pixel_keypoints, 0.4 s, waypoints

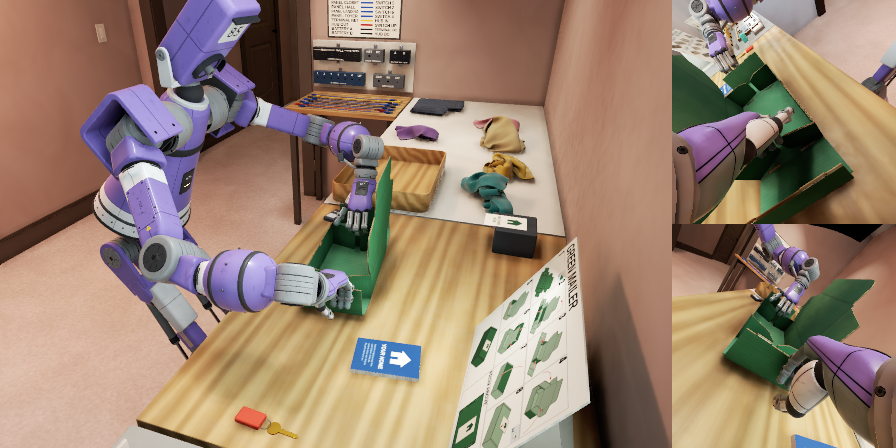R -7 184 1041, 20 75 63, 39 -65 65, 16, tips 15 31 124, 21 62 125, 4 62 125, -13 63 122. L 65 2 1379, 9 76 64, 25 -64 73, 0, tips 64 -96 80, 23 -81 105, 5 -84 111, -13 -78 106. Base. Camera 701, -1 -89 -46

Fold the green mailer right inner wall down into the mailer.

R490577537494651515500631524t500501500i500500500m500501500r500500500 L520456505523500507522507508t500500500i502499501m499500499r498500502 B499500500
